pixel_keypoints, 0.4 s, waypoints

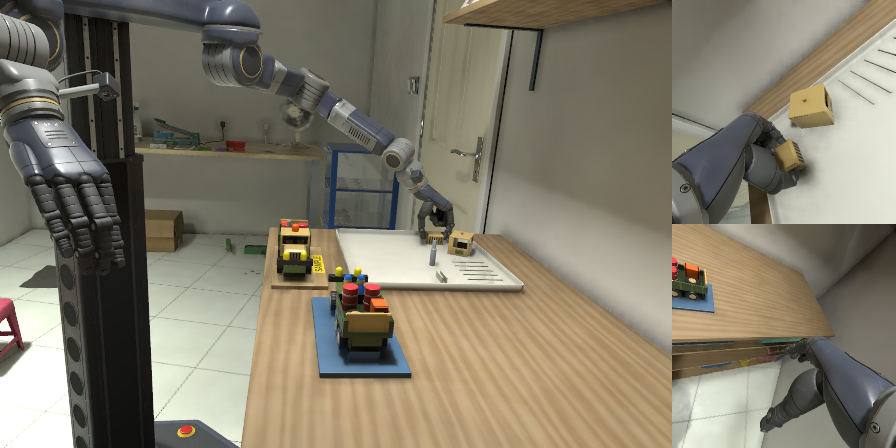R -280 23 546, -6 96 27, 80 21 -57, 96, tips 15 -12 123, 21 106 124, 4 106 125, -13 107 122, -28 104 102. L 263 29 1312, -6 96 27, -100 -4 -8, 26, tips 15 -18 124, 15 -74 125, 7 -43 74, -10 -40 66, -21 -40 59. Base. Camera 387, 6 -96 -27

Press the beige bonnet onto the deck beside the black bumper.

L603437496593503496603504495t502470493i503529492m500500495r500500495l501499496 B500500500
